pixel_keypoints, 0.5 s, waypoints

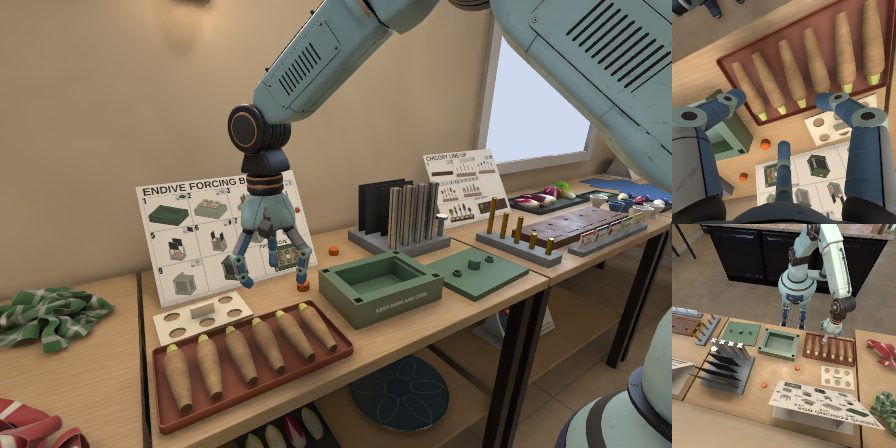R -115 87 598, 2 94 33, -93 -11 34, 84, tips 0 -55 147, 41 24 147, -41 24 147. Base. Camera 449, 0 -94 -34

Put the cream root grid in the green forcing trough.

R389527573404623561391602576t500520500i481489500m519489500
